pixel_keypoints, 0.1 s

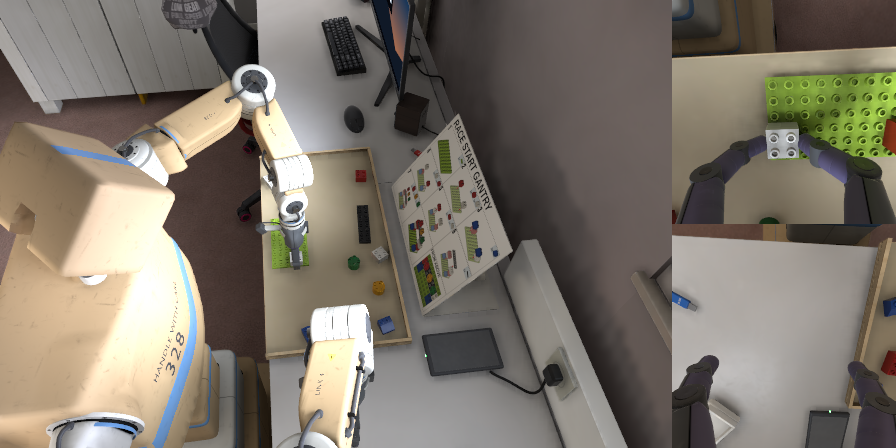R 25 333 947, 0 60 80, -12 -79 60, 126, tips 0 -74 146, 0 74 147. L -102 81 1281, 0 60 80, -11 -79 60, 27, tips 0 21 145, 0 -23 145. Base. Camera 1110, -1 -60 -80

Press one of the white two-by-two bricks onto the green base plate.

R513726500517820500507705500 L456504499459532501460558498t500505500i500496500 B500500500
